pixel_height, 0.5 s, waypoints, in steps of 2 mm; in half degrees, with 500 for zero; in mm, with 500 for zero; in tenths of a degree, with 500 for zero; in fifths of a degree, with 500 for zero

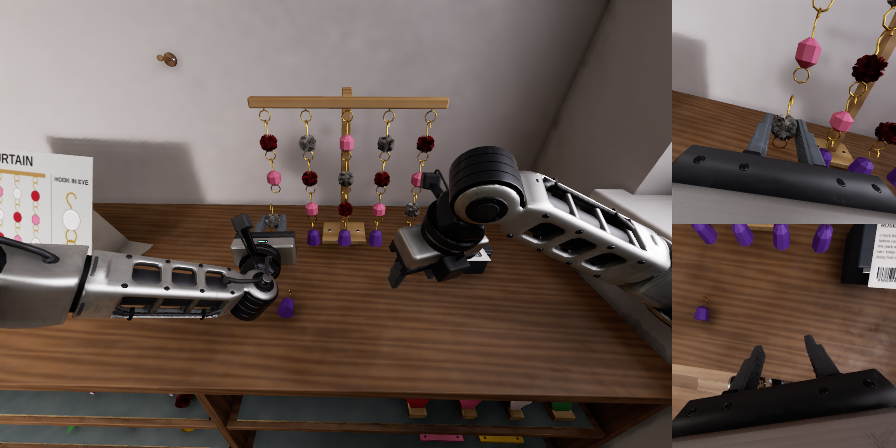R 126 318 306, -10 94 32, 95 0 31, 56. L -137 329 477, -4 3 100, 100 1 4, 31. Base. Head -18 35. Camera 1249, 0 58 82, 100 0 0

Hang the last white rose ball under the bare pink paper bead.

R412274465 L275219461504507500497 B500500500
